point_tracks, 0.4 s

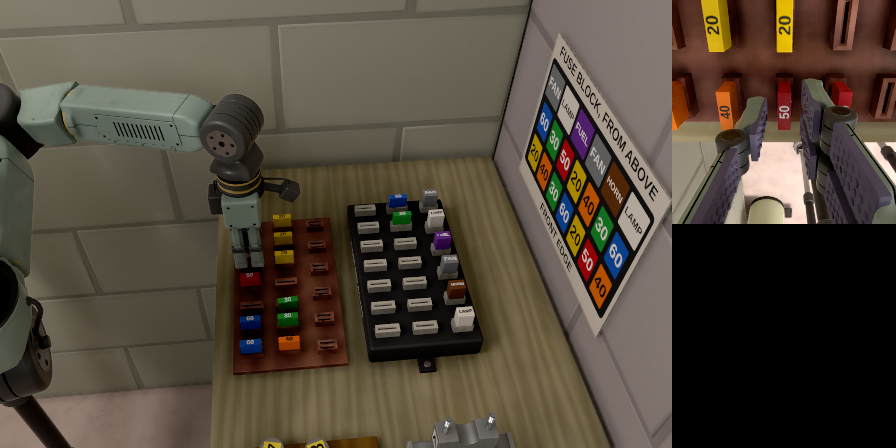R -140 42 1012, -1 69 72, 10 72 -68, 24. Base. Camera 823, 1 -69 -73
0: (240.7, 195.2, 0.925)
1: (247.9, 238.9, 1.027)
2: (248.1, 259.4, 0.997)
base: (0.000, 0.000, 0.000)

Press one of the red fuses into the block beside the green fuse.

0: (241.3, 200.1, 0.932)
1: (248.6, 248.4, 1.026)
2: (248.6, 257.8, 1.012)
